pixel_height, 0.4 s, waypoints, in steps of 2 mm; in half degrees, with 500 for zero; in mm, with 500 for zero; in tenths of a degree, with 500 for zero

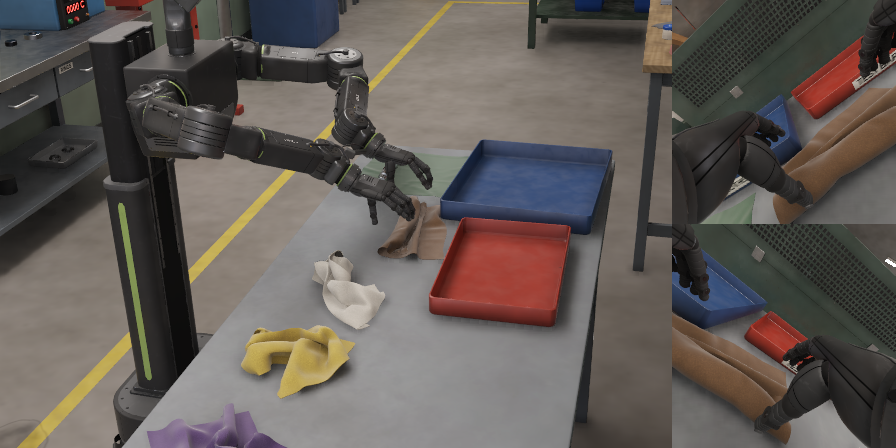R 79 866 1863, 33 94 0, 90 -31 -32, 77, tips 13 -5 105, 18 84 105, 3 87 105, -11 84 102, -24 84 88. L 126 866 2011, 27 94 -19, -91 32 26, 77, tips 13 4 105, 18 -85 106, 3 -86 105, -10 -84 102, -23 -84 88. Base. Camera 1757, -2 43 90, 100 5 0

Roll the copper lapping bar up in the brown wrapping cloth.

R393217443500500500489t500505500i500493500m500492500r500495500l501495502 L409190443499500500490t500494500i500506500m500508500r500506500l500504502 B500501500
